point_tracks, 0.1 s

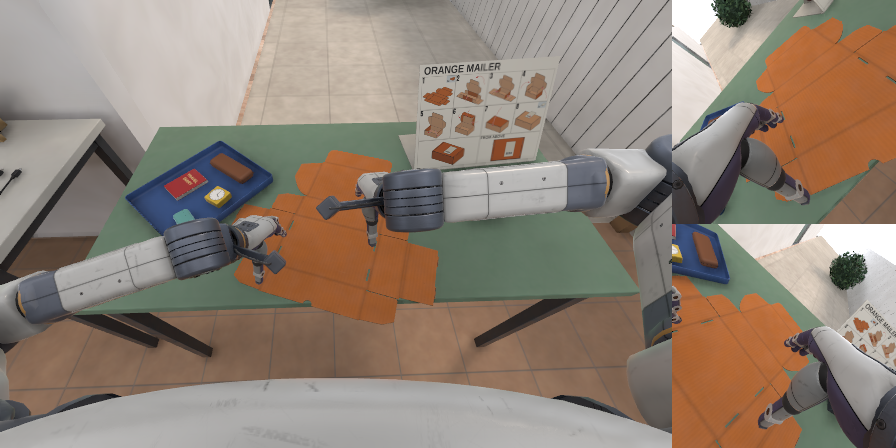R 62 -18 549, -1 51 86, -13 -86 50, 96, tips 15 -12 123, 21 106 124, 4 106 125, -13 107 122, -28 104 102. L -142 66 587, 3 57 82, -27 79 -55, 96, tips 15 12 123, 21 -106 124, 4 -106 125, -13 -107 122, -28 -104 102. Base. Head 0 55. Camera 1403, 0 -58 -82
0: (373.8, 174.9, 0.446)
1: (371.3, 239.3, 0.520)
2: (360.6, 191.1, 0.578)
3: (0.015, -0.012, 0.123)
4: (0.021, 0.106, 0.124)
5: (0.004, 0.106, 0.125)
6: (-0.013, 0.107, 0.122)
7: (-0.028, 0.104, 0.102)
10: (254.7, 221.2, 0.489)
11: (258.2, 277.4, 0.556)
12: (279.7, 231.6, 0.619)
13: (0.015, 0.012, 0.123)
14: (0.021, -0.106, 0.124)
15: (0.004, -0.106, 0.125)
16: (-0.013, -0.107, 0.122)
17: (-0.028, -0.104, 0.102)
base: (0.000, 0.000, 0.000)
head: (0.003, 0.953)

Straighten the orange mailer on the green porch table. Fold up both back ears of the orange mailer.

0: (392.5, 201.2, 0.467)
1: (387.9, 258.6, 0.543)
2: (374.8, 210.1, 0.599)
10: (260.5, 237.8, 0.498)
11: (265.3, 285.3, 0.578)
12: (284.8, 237.7, 0.630)
